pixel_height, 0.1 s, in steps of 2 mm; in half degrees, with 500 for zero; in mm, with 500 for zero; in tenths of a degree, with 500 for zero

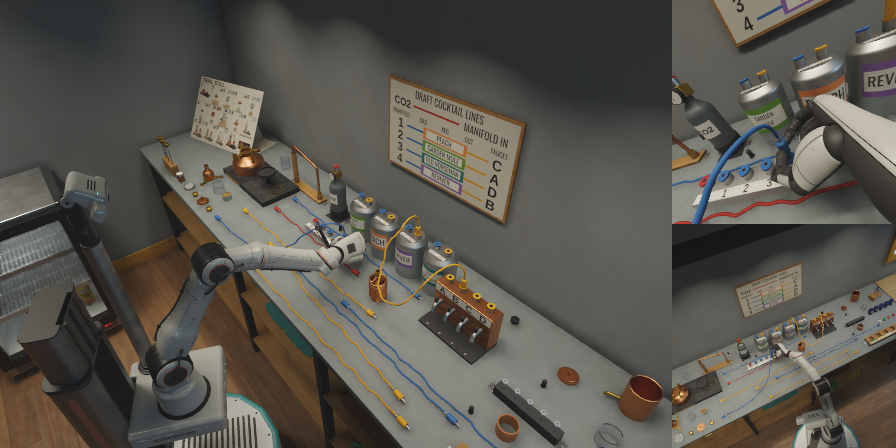R -33 1166 1417, -21 54 81, 96 -4 28, 3, tips 26 48 154, 27 80 156, 9 64 88, -14 61 79, -31 60 72. Base. Camera 2029, -4 61 79, 100 6 0

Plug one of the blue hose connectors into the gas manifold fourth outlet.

R344238430500500500497t503525488i504476485m500500500r500500500l500500501 B500500500
